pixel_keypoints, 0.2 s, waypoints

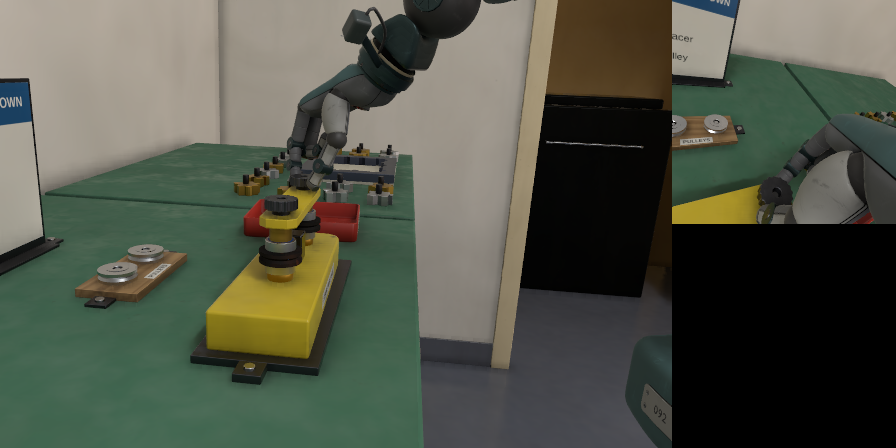R -34 -55 650, -29 95 7, -59 -24 77, 11, tips 16 30 124, 15 68 125, 6 44 70. Camera 245, 4 -96 -26

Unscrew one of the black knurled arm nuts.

R490272494474429509464424494t507547471i511449468m500500497
